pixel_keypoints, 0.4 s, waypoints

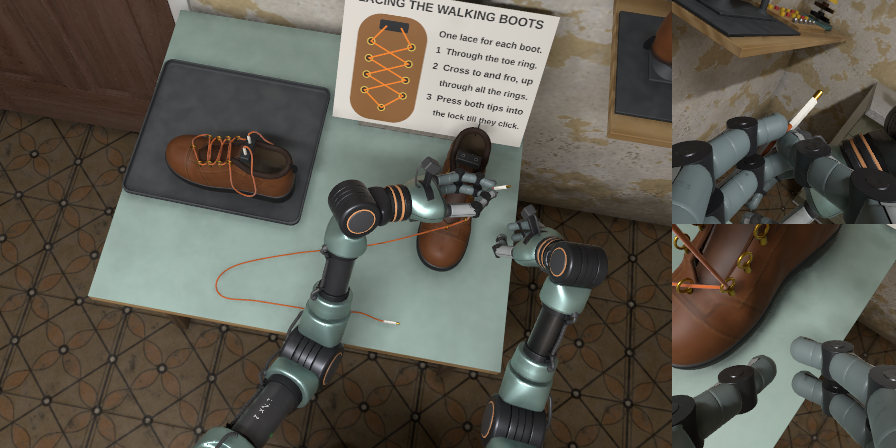R 332 23 1344, -22 -18 96, 89 -44 13, 8, tips 0 -13 145, 12 12 147, -12 12 146. L 251 -53 1174, 95 -12 28, 28 70 -66, 0, tips 0 4 146, 12 -6 147, -12 -2 147. Base. Camera 2144, 1 -36 -93

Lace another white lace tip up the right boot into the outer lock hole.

R703536500666520500677512500t500501500i500500500m500500500 L591459429667433409662422411t500491496i500506498m500505498 B500500500
